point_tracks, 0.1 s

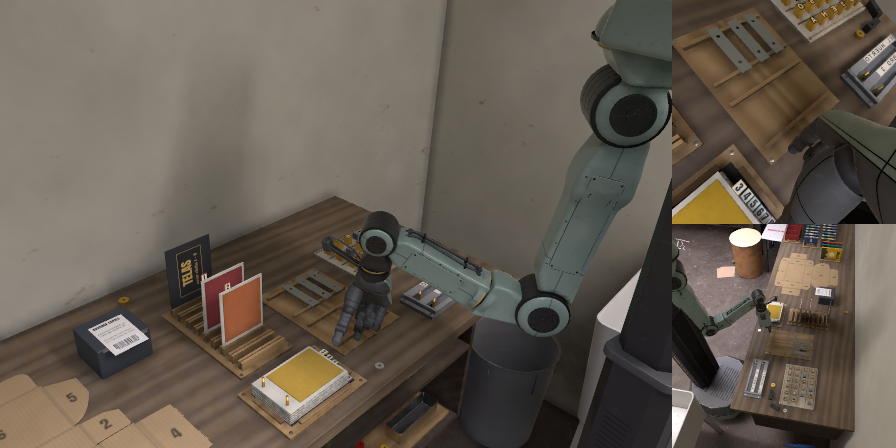R 27 240 1291, -35 93 3, 34 10 93, 83, tips 20 -13 147, 20 125 148, 8 52 90, -13 48 79. Base. Camera 899, 3 -88 -48
0: (367.8, 282.9, 1.288)
1: (339.7, 337.1, 1.243)
2: (355.2, 333.7, 1.339)
3: (0.020, -0.013, 0.147)
4: (0.020, 0.125, 0.148)
5: (0.008, 0.052, 0.090)
6: (-0.013, 0.048, 0.079)
base: (0.000, 0.000, 0.000)

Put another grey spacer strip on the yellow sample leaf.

0: (367.5, 282.6, 1.289)
1: (340.1, 336.9, 1.245)
2: (354.8, 333.5, 1.339)
3: (0.020, -0.010, 0.148)
4: (0.020, 0.122, 0.149)
5: (0.008, 0.052, 0.089)
